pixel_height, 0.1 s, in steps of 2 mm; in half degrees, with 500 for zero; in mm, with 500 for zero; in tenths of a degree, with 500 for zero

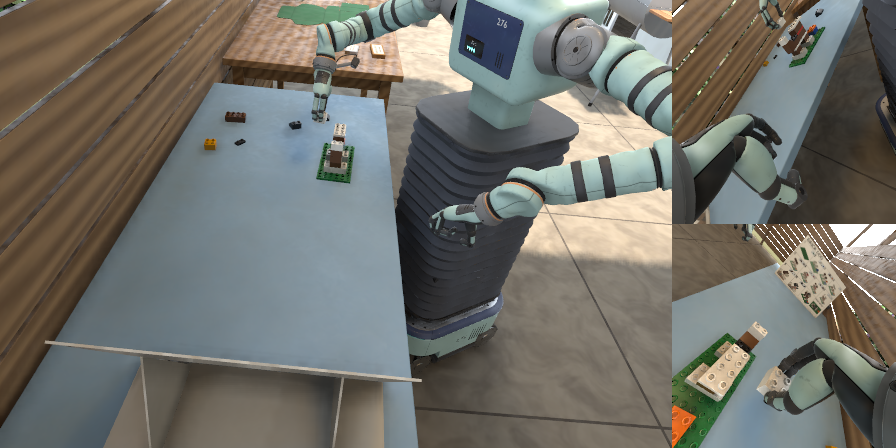R 7 567 1131, -1 100 0, -23 0 -97, 26, tips 13 19 104, 18 57 106, 4 58 105. L 295 616 695, 0 100 0, 88 0 -47, 26, tips 14 -13 91, 13 -66 91, 5 -36 62. Base. Camera 1448, 6 65 76, 100 -9 0

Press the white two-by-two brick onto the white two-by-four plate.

R334113442500488499486t502524492i499482494m500491497 L448240416500500500501t500500500i500500500m500500499 B500500500
